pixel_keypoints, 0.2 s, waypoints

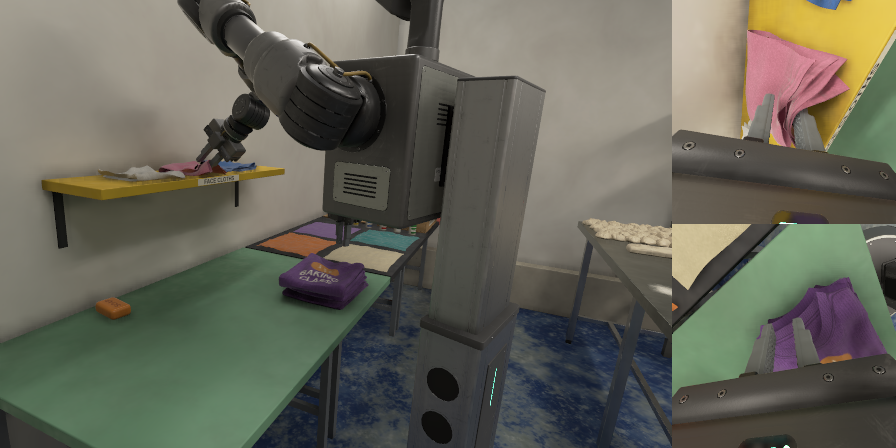R 22 58 1277, -6 97 23, 68 21 -70, 22. L -367 -171 1088, -72 56 42, 58 81 -9, 24. Base. Camera 467, 6 -97 -23

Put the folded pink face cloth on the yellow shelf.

L397364495 B500500500
